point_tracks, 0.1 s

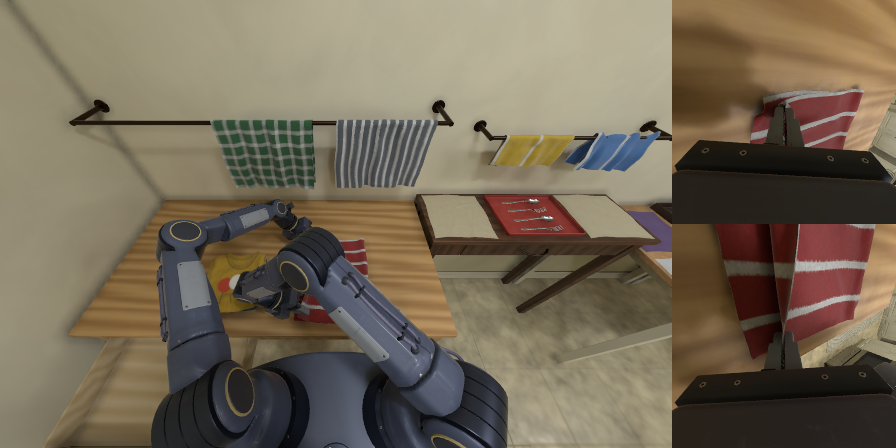R -103 290 742, 59 53 61, 81 -39 -45, 2. L -100 68 935, 53 52 67, 85 -34 -40, 2. Base. Head 0 49. Camera 1597, 0 -66 -75
0: (276.7, 298.7, 0.669)
1: (301.3, 311.3, 0.746)
2: (306.2, 309.9, 0.737)
10: (292.2, 224.5, 0.854)
11: (313.1, 238.6, 0.930)
12: (308.9, 240.2, 0.939)
base: (0.000, 0.000, 0.000)
head: (0.000, 0.851)

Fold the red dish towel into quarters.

0: (277.0, 298.7, 0.669)
1: (301.9, 311.3, 0.746)
2: (306.4, 310.0, 0.737)
10: (292.5, 224.5, 0.854)
11: (313.3, 238.6, 0.930)
12: (309.2, 240.2, 0.939)
head: (-0.002, 0.851)
